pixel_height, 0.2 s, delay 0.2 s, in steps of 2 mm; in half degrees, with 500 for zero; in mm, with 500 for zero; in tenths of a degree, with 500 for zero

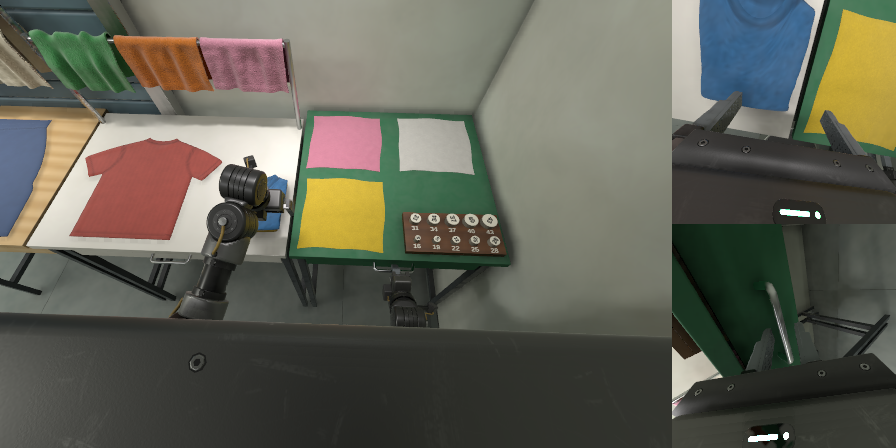R 178 844 283, 3 61 79, -3 79 -61, 30. L -180 660 397, 1 96 29, 100 0 -4, 110. Base. Camera 1563, 0 88 48, 100 0 0

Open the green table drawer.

R393271356500500500500 L268210452
